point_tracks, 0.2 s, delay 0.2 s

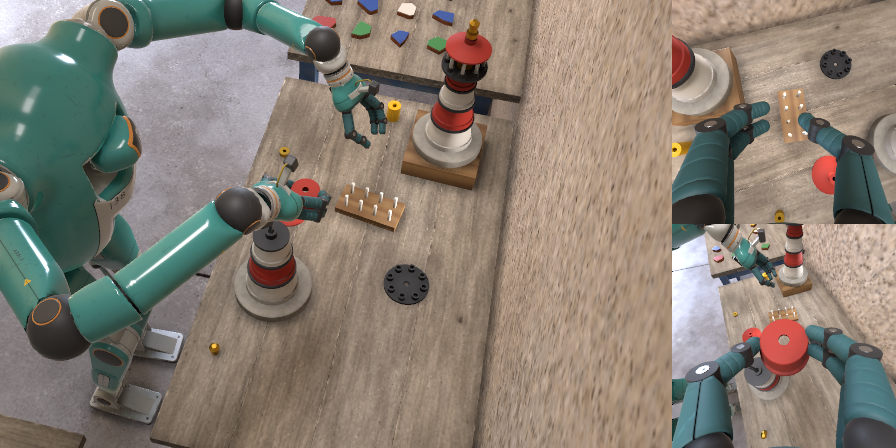R -57 -54 1384, 38 -15 91, 85 45 -28, 48, tips 0 -33 145, 12 31 146, -12 33 147. L 77 -195 1721, 45 73 51, -53 68 -51, 31, tips 0 24 145, 12 -24 147, -12 -24 147. Base. Camera 1504, 4 -58 -82
0: (271.7, 200.6, 1.275)
1: (286.7, 183.7, 1.394)
2: (318.9, 200.7, 1.375)
3: (0.000, -0.033, 0.145)
4: (0.012, 0.031, 0.146)
5: (-0.012, 0.033, 0.147)
10: (346.2, 89.0, 1.659)
11: (364.3, 141.2, 1.708)
12: (376.1, 126.8, 1.734)
13: (0.000, 0.024, 0.145)
14: (0.012, -0.024, 0.147)
15: (-0.012, -0.024, 0.147)
base: (0.000, 0.000, 0.000)

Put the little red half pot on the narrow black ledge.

0: (242.8, 179.1, 1.270)
1: (256.4, 164.2, 1.388)
2: (283.5, 174.7, 1.377)
3: (0.000, -0.019, 0.142)
4: (0.012, 0.023, 0.145)
5: (-0.012, 0.021, 0.145)
10: (346.1, 89.1, 1.659)
11: (364.2, 141.3, 1.708)
12: (376.0, 126.8, 1.734)
